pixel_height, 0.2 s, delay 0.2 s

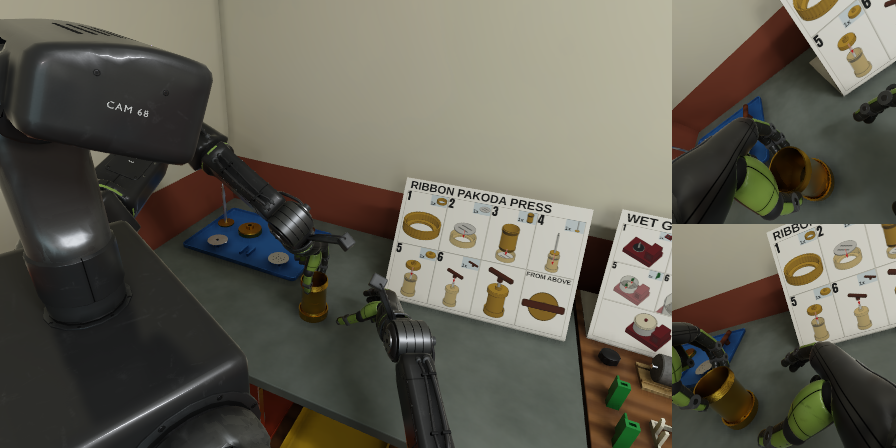R 76 590 669, -64 57 51, 62 0 78, 86, tips 15 -3 124, 23 97 126, 6 98 126, -10 40 66, -21 39 59. L -19 569 734, -1 100 0, -28 -1 -96, 54, tips 13 -13 124, 24 -83 125, 6 -82 125, -10 -42 56, -22 -42 51. Base. Camera 669, 3 50 87, 100 -5 0

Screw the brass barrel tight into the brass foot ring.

R356307078t500499501i500500500m500500500r500500500 L313280096499592500485t505471494i499514499m500514497r500500500l500500500 B500500500
